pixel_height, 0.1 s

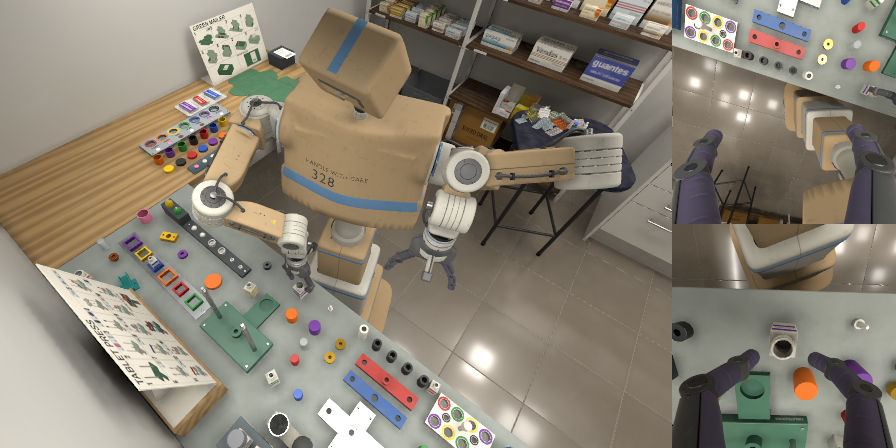R -80 994 508, 0 100 0, 77 0 -64, 50, tips 0 -34 146, 0 33 146. L 221 686 375, 0 100 0, -94 0 33, 126, tips 0 75 146, 0 -74 147. Base. Camera 1081, 3 80 60, 100 -4 0

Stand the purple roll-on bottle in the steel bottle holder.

R298282081500501500501t500500500i500500500 L419274395 B500500500
